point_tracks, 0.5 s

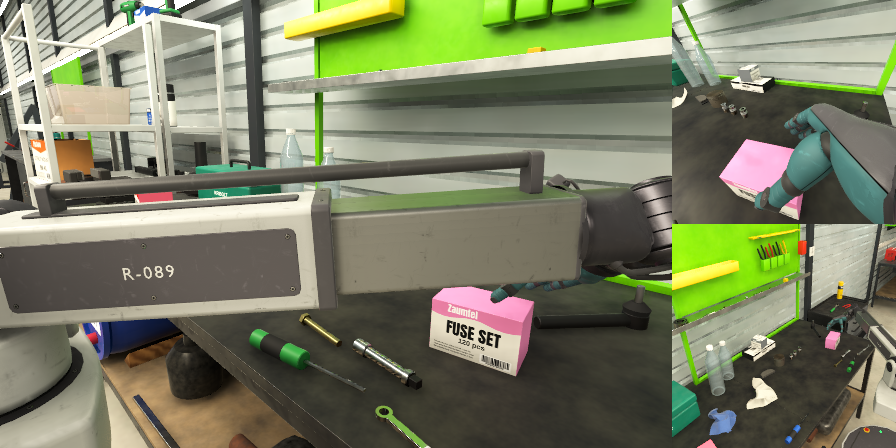R 256 84 578, -57 60 57, 59 -20 79, 93, tips 15 -10 122, 21 103 119, 4 105 123, -13 105 120, -28 101 99. Camera 344, 0 -97 -24
0: (585.4, 232.8, 0.510)
1: (499.6, 293.3, 0.534)
2: (518.0, 269.3, 0.623)
3: (0.015, -0.010, 0.122)
4: (0.021, 0.103, 0.119)
5: (0.004, 0.105, 0.123)
6: (-0.013, 0.105, 0.120)
7: (-0.028, 0.101, 0.099)

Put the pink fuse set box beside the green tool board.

0: (585.5, 233.7, 0.510)
1: (499.7, 294.1, 0.534)
2: (517.9, 270.2, 0.623)
